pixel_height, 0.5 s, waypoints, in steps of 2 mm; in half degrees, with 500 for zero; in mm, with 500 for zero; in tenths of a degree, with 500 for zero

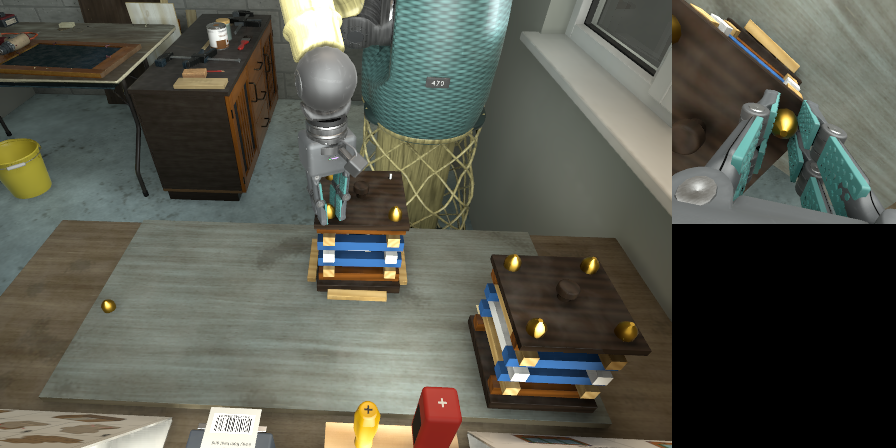R -12 467 567, 1 100 0, -93 1 -37, 21. Base. Camera 1514, 0 67 74, 100 0 0

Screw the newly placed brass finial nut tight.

R328205524501619501479 B500500500
